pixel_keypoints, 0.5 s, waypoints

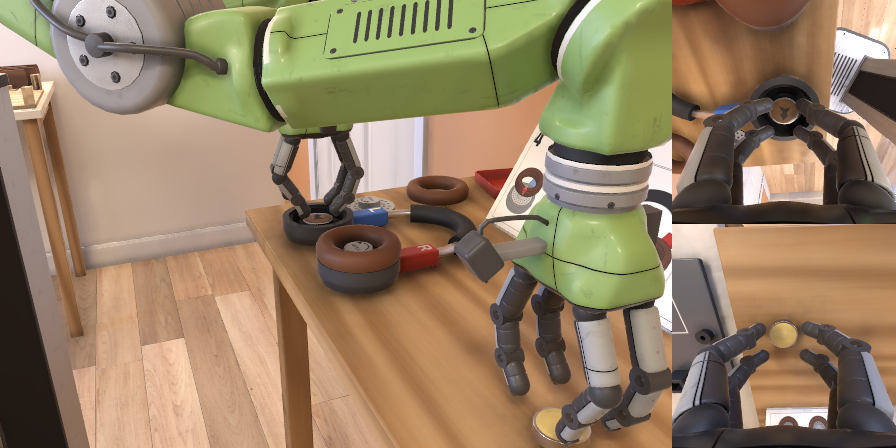R 163 121 435, 3 92 38, -34 -35 87, 38, tips 18 -27 147, 18 27 147, -18 27 147, -18 -26 147. L -24 -29 789, 3 92 38, -98 11 -19, 24, tips 18 20 146, 18 -20 146, -18 -19 147, -18 20 147. Base. Camera 317, -3 -93 -38

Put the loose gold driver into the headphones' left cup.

R743561516749819520701751509t500500500i500500500m500500500r500500500 L477348509463486507499481508t500500500i500499500m500499500r500500500 B500500500
